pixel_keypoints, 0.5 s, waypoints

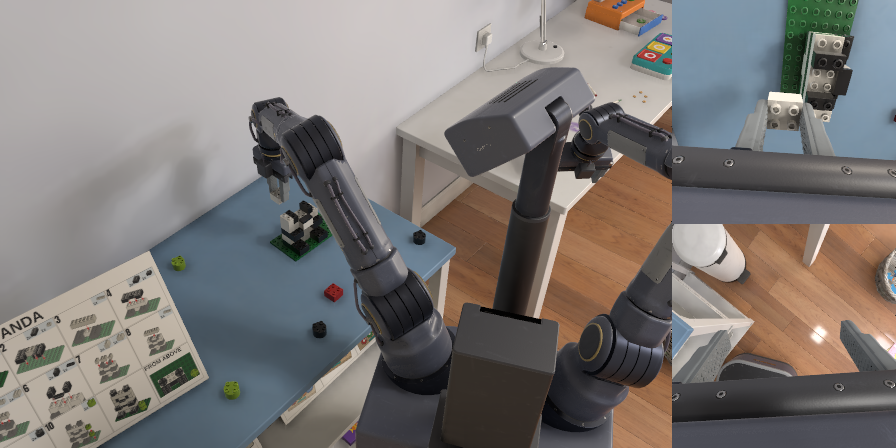R 522 -104 1517, 2 41 91, 100 -4 0, 110. L -137 -75 1630, 3 73 68, 71 47 -53, 30. Base. Camera 1193, -3 -73 -68

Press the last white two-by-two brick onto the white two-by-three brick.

R747389500701431500758428500 L457403496464465501459459491 B500500500
